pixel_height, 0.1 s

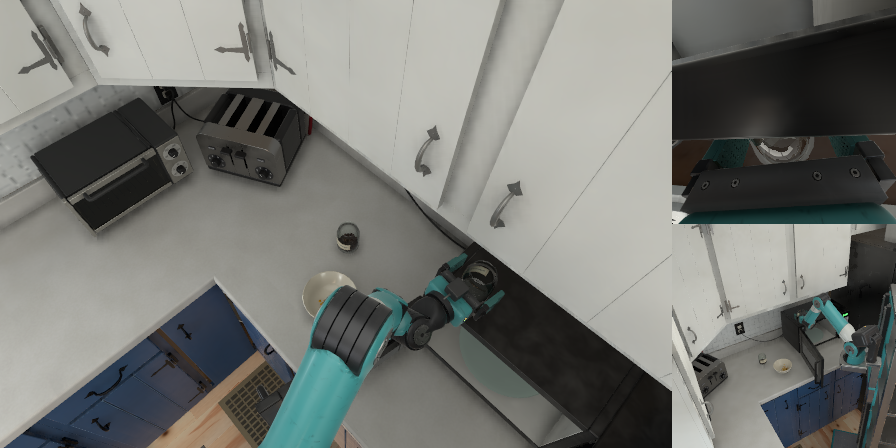R 280 857 412, 81 8 58, -58 0 81, 94. Camera 1205, -1 84 54, 100 2 0

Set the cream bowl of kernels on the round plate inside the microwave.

R475279349500500500501
